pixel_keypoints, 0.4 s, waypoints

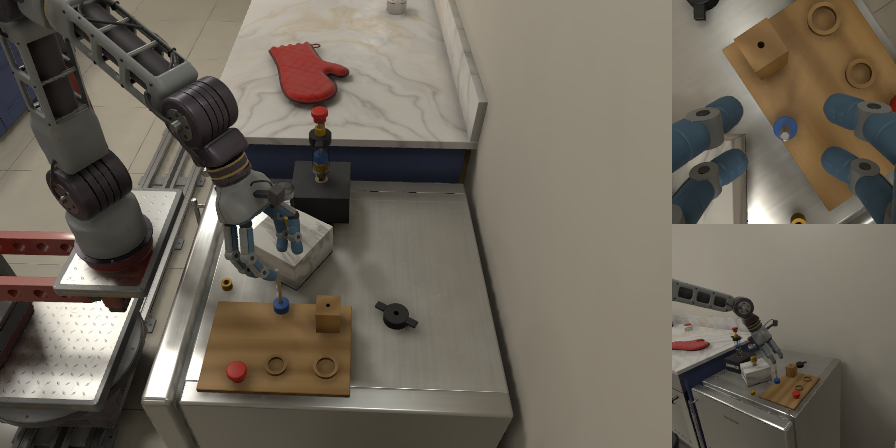R -96 54 801, 34 81 47, -57 58 -59, 47, tips 18 -31 147, 18 31 147, -18 32 147, -18 -32 146. Base. Camera 746, 0 -71 -70

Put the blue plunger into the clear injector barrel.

R416483522457560513438588527t500510500i500491500m500492500r500508500 B500500500
